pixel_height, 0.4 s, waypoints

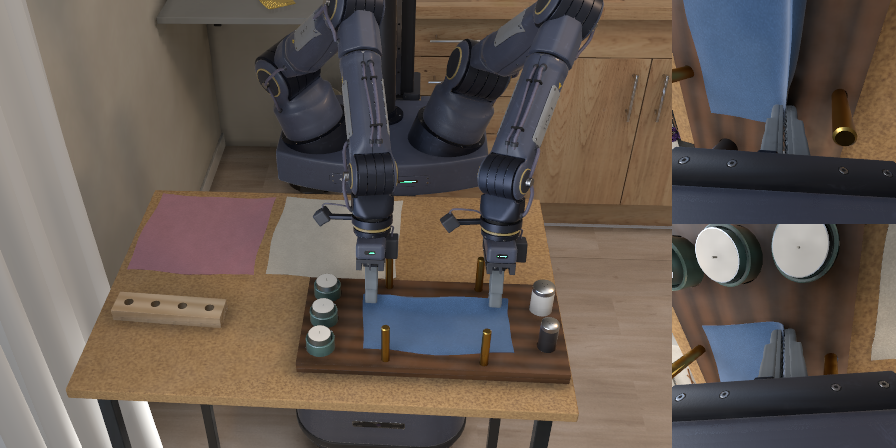R 31 981 1066, -2 97 -25, 9 25 96, 2. L 244 978 1045, -3 97 -26, 9 26 96, 2. Base. Camera 1026, -2 61 79, 100 3 0

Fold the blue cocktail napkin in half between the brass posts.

R371292045500500500514 L495297045500500500514 B500500500
